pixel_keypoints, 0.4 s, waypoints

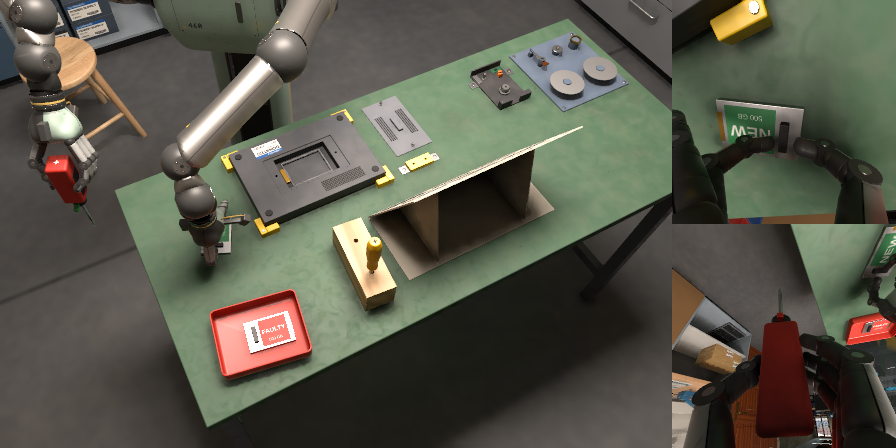R -531 -86 1145, 3 90 44, 100 -6 5, 36, tips 0 -28 144, 23 25 146, 0 26 146, -23 23 146. L -282 48 1345, -2 42 91, 6 91 -42, 18, tips 0 19 129, 23 -103 129, 0 -17 131, -23 -102 129. Base. Camera 1183, 1 -53 -85

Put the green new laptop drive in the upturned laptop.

R219345499223434500244432499t500523492i500487496m500486496r500489497 L371500506380542507380523504t500500501i500500500m500500500r500500500 B500500500
